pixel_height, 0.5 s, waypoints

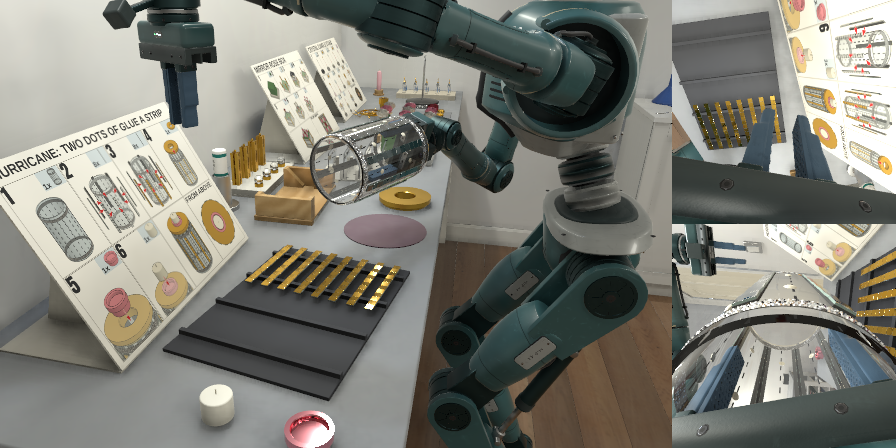R 76 273 941, -68 1 -73, -22 95 21, 82. L -207 161 738, 0 100 -1, -73 0 69, 19. Base. Camera 459, 0 40 92, 100 0 0

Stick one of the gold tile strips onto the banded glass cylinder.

R378153188499500501528 L183115299500500500500 B497507509
